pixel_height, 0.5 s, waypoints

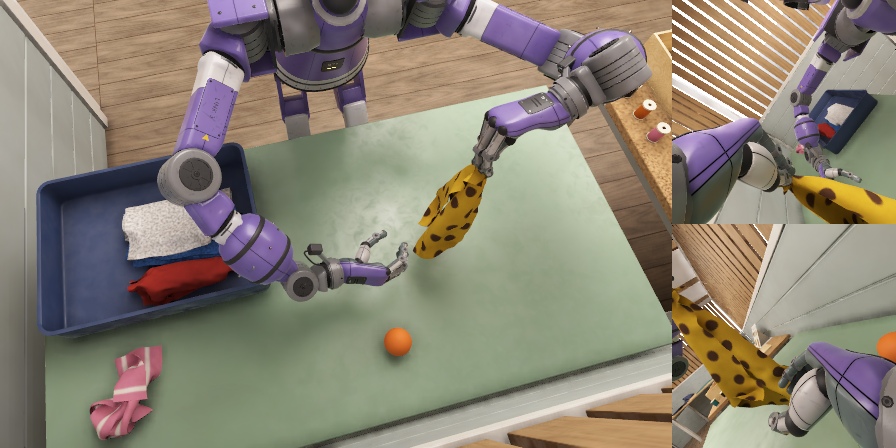R 127 915 321, 57 25 78, 81 0 -58, 34, tips 15 22 124, 21 71 125, 4 71 125, -13 72 122. L 247 649 370, -29 87 -40, 93 35 8, 0, tips 14 -44 124, 23 -51 126, 3 -48 126, -12 -47 121. Base. Camera 1040, 1 93 37, 100 -1 0

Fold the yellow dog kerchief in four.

R392238123526518507500t500500500i500500500m500500500r500500500 L482160392t505472486i496519491m502510495r500500500 B500500500
